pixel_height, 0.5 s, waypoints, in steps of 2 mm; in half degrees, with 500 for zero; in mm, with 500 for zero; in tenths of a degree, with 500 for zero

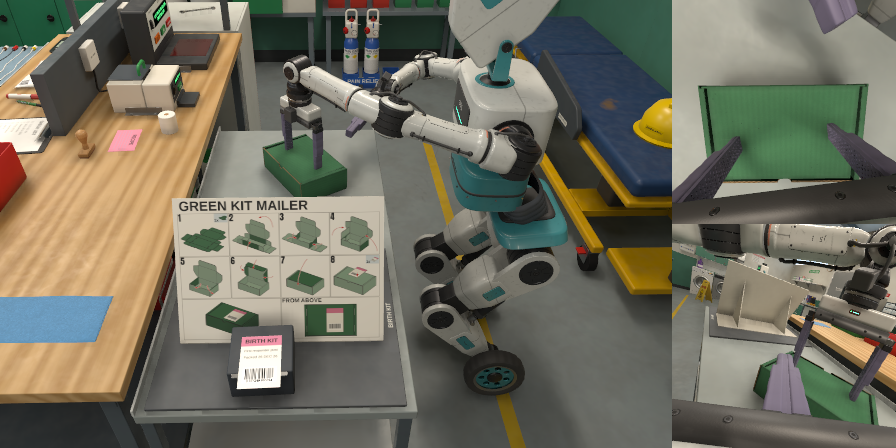R 42 756 1352, -47 11 -88, -88 -17 45, 0. L -96 810 1316, 1 100 0, 65 0 -76, 128. Base. Camera 1691, 0 63 78, 100 0 0

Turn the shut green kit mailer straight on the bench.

R349131467500500500500 L305145457500492500460 B500500500
